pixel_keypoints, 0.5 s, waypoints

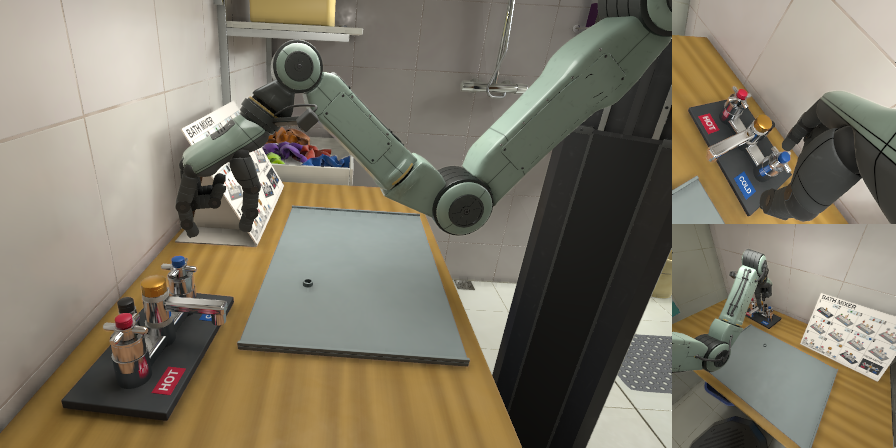R -181 0 642, -7 91 41, -93 9 -36, 38, tips 19 17 149, 20 95 150, 8 52 89, -13 48 80. Base. Camera 456, 5 -91 -41

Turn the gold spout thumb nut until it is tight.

R444371616463475599426475617t500501500i500499500m500500499r500501500 B500500500
